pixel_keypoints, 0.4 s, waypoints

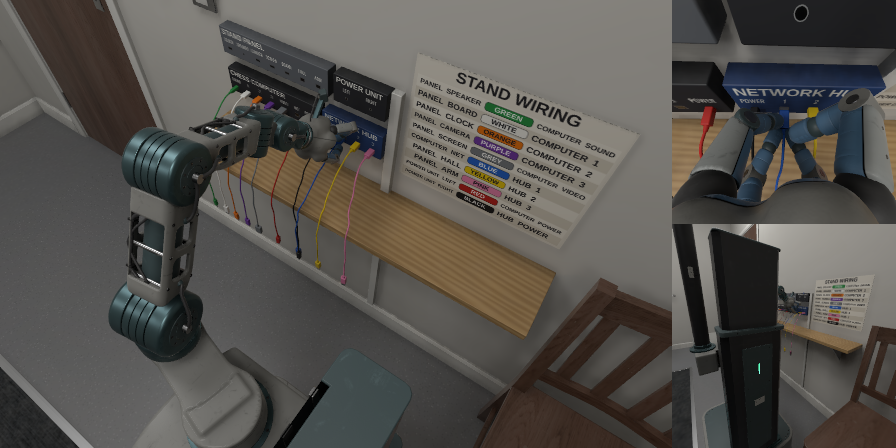R -2 -205 1122, 45 -7 89, 32 94 -8, 10, tips 0 -14 158, 21 0 125, 0 15 160, -15 0 160. Base. Camera 1693, 0 -61 -80

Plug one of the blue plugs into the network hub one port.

R477368504499368502502379503t500500500i500500500m500492497r508500497 B500500499
